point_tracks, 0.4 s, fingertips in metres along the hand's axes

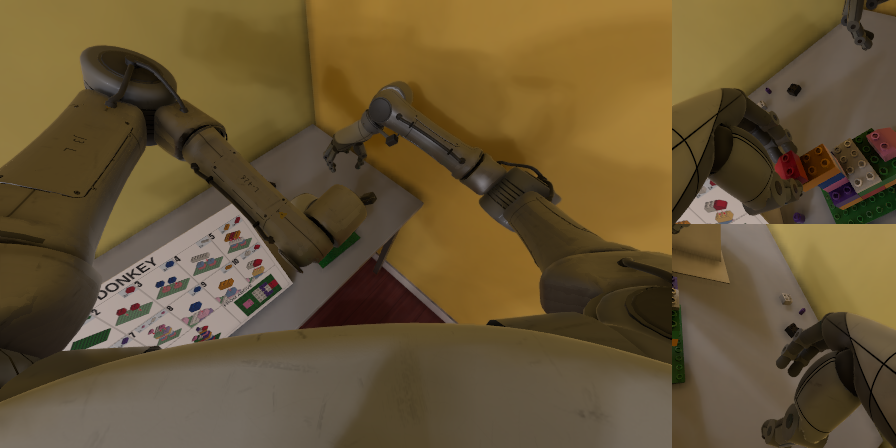R 30 -178 744, 0 49 87, -100 -1 0, 58, tips 13 14 134, 26 88 135, 7 88 135, -10 44 71. L -57 5 607, 1 49 87, 67 64 -37, 25, tips 15 -29 134, 27 -71 136, 7 -71 135, -12 -47 60. Base. Camera 712, 0 -50 -87
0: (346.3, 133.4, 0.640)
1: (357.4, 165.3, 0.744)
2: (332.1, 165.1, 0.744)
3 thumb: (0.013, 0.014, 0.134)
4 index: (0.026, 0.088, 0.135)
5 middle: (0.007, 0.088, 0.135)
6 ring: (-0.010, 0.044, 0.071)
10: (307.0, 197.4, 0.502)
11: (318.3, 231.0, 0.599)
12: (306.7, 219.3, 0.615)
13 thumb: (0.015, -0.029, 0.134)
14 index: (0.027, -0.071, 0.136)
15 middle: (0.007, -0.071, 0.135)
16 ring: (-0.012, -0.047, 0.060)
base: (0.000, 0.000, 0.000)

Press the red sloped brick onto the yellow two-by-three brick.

0: (346.3, 133.4, 0.640)
1: (357.3, 165.3, 0.744)
2: (332.1, 165.1, 0.744)
3 thumb: (0.012, 0.014, 0.134)
5 middle: (0.007, 0.089, 0.135)
10: (307.2, 198.2, 0.506)
11: (316.5, 229.5, 0.605)
12: (308.8, 221.7, 0.616)
13 thumb: (0.017, -0.061, 0.122)
14 index: (0.023, -0.054, 0.130)
15 middle: (0.006, -0.057, 0.129)
16 ring: (-0.011, -0.046, 0.060)
